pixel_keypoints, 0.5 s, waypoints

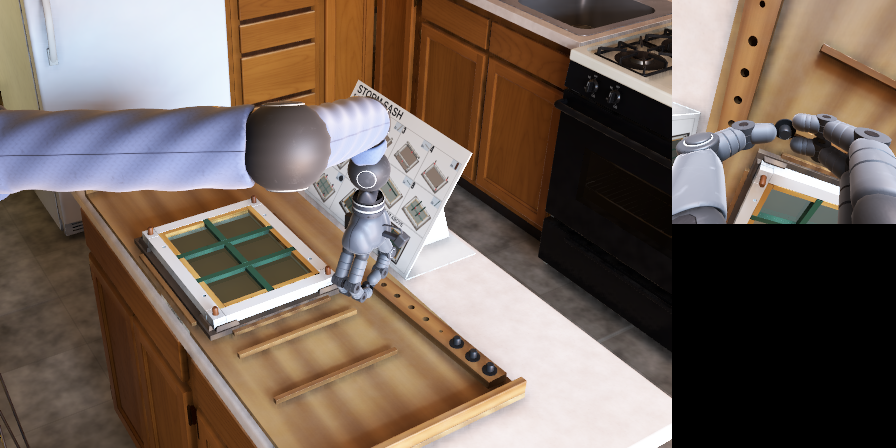R 59 125 1773, 0 84 54, -62 42 -66, 17, tips 0 -21 159, 15 19 160, -15 19 160. Base. Camera 1150, 1 -84 -54

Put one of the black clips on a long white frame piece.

R437481539442554535434561540t500506497i500495498m500495498 B500500500
